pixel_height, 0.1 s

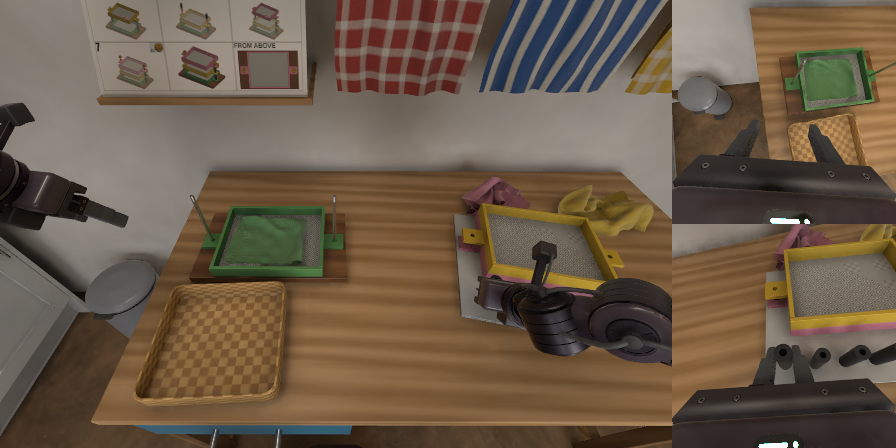R 314 514 312, 15 71 69, 98 0 -21, 21. L -384 341 332, 17 89 42, 97 -8 -23, 69. Base. Head 0 47. Camera 596, 0 73 68, 100 0 0

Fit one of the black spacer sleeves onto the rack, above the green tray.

R496277108500499500479 L098216254 B500500500
